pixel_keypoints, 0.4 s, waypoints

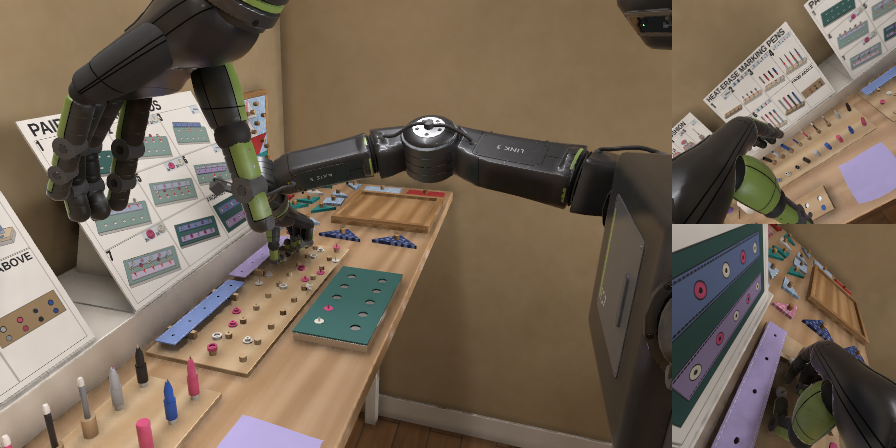R -102 75 1050, 0 94 34, 42 -31 85, 8, tips 18 30 106, 18 64 108, 7 43 74, -10 41 66, -21 39 60. L -105 -13 351, 0 94 34, 94 11 -31, 96, tips 15 12 123, 21 -106 124, 4 -106 125, -13 -107 122, -28 -104 102. Base. Camera 435, 0 -94 -34

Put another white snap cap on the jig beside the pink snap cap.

R447471501446559503452553498t499504500i501496500m499500500r500500500l501500500 L323184500 B500500500
